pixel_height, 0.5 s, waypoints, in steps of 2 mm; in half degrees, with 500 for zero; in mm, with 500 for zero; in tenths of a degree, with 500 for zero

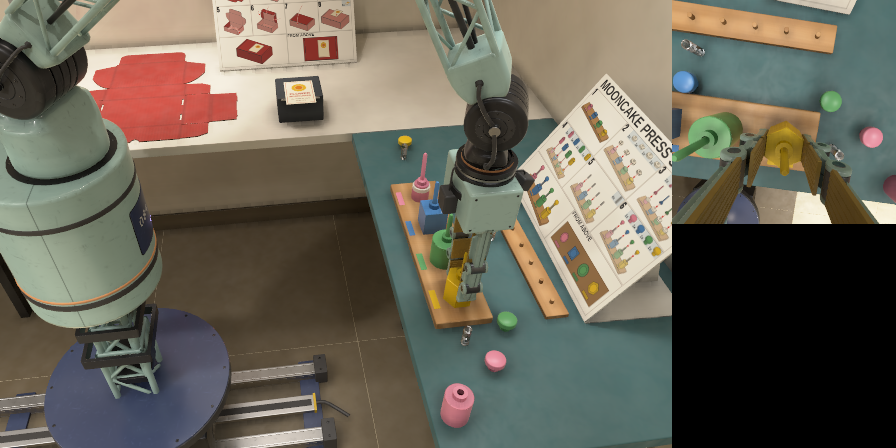R 223 757 690, 1 100 0, 14 0 -99, 48. Base. Camera 1627, 0 67 74, 100 0 0

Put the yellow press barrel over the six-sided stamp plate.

R461277435500501500515 B500500500
